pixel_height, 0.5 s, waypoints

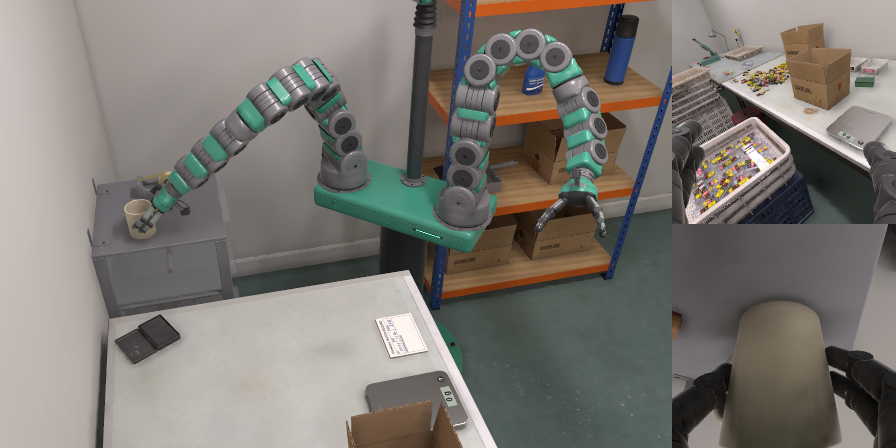R -582 1176 1601, -71 70 1, -2 0 -100, 69, tips 0 -47 145, 12 39 146, -12 40 147. L 567 992 1303, -36 31 -88, -86 27 44, 126, tips 0 75 145, 12 -74 147, -12 -74 147. Camera 1360, 0 60 80, 100 1 0

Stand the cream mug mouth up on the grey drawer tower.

R142218184500500500506t500496500i500504500m500504500 L569227368
